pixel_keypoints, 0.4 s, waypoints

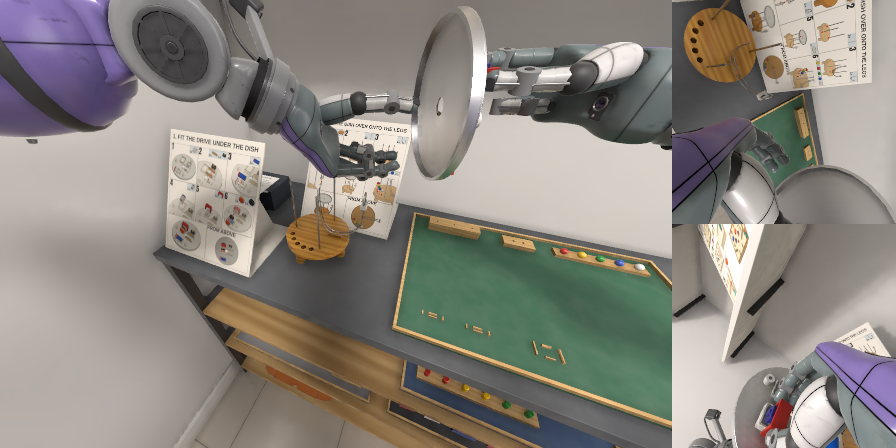R 139 -136 207, -100 2 2, 0 -64 77, 28, tips 15 25 124, 23 68 125, 6 68 125, -10 42 56. L 74 -108 278, 100 -1 2, 1 -44 -90, 69, tips 15 -5 125, 24 -89 126, 6 -89 125, -10 -41 66. Base. Head 0 39. Camera 426, 0 -78 -63

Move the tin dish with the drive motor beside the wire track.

R780273499657284529640277473t503527491i498485496m500488495r500500500 L489375513598321501572410514t500500500i500499500m500500500r500500500 B500500500 E500500
